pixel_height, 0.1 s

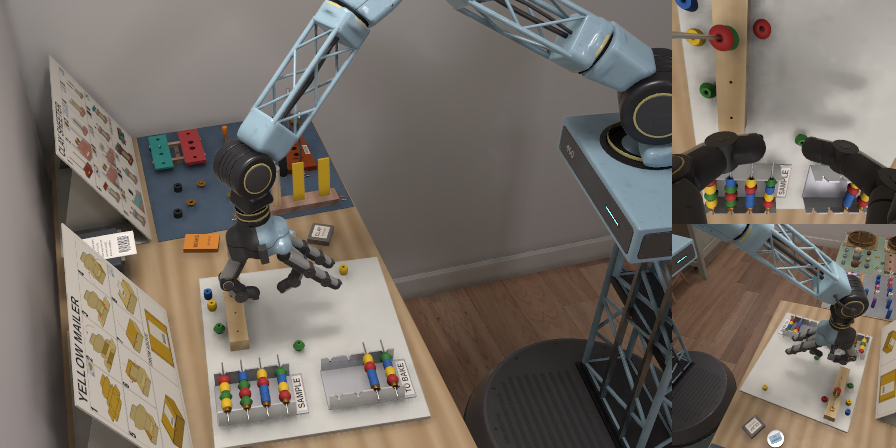R -123 1119 1162, 10 99 -4, 96 -9 26, 32, tips 0 -29 158, 30 124 157, 0 27 160, -30 122 160. Camera 1228, 0 63 77, 100 0 0

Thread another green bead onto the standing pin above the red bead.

R285316076497496496501t500500500i500500500m500500500r500504496
